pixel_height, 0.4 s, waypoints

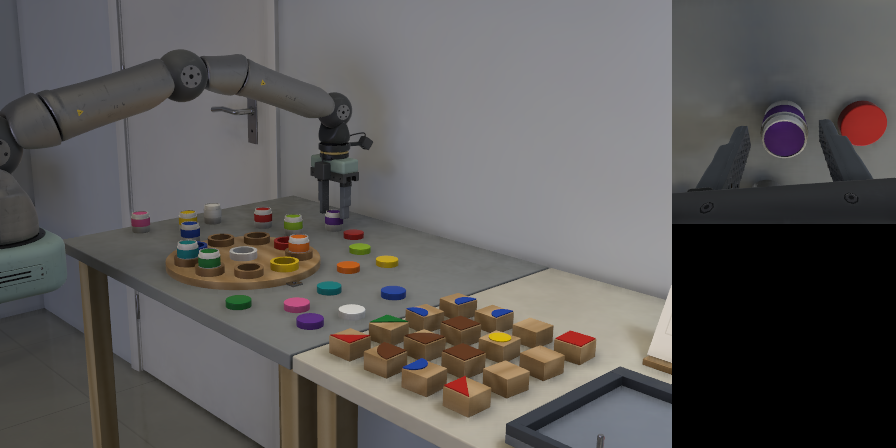R -3 479 1878, 0 100 0, 66 0 -75, 58. Camera 522, 0 26 97, 100 0 0

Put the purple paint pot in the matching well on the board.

R333215031500500500474
